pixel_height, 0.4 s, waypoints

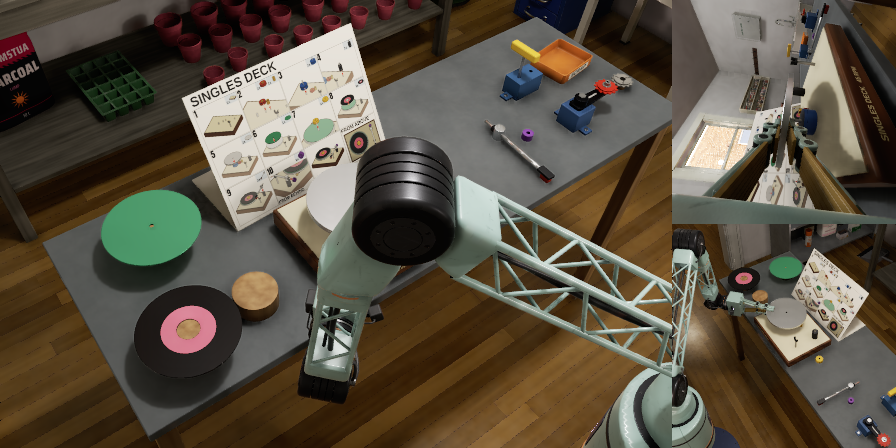R 46 1069 881, 16 2 99, 0 100 -2, 11. Camera 1207, 1 76 64, 100 -1 0

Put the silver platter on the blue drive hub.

R351235121506501499489
